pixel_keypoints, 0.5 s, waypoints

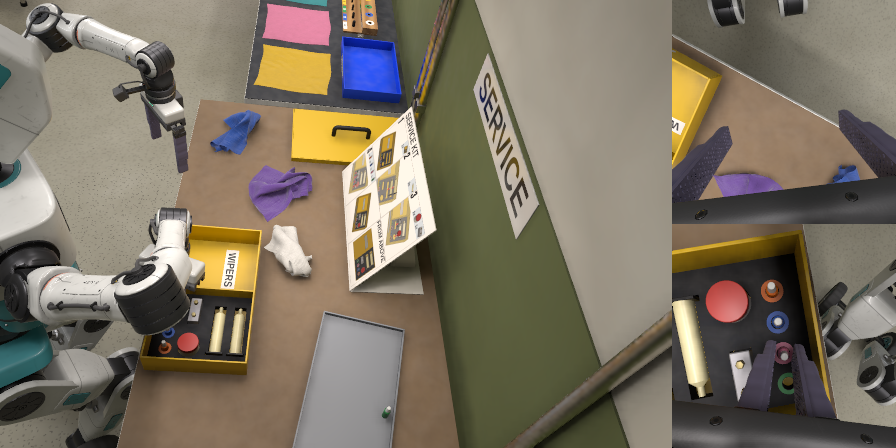R -372 202 1197, -20 78 59, -94 -32 10, 20. L -413 -183 1313, -13 63 77, -61 -66 44, 128. Base. Camera 1131, 13 -63 -77

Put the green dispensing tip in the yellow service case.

R342559464 L328332500 B500500500
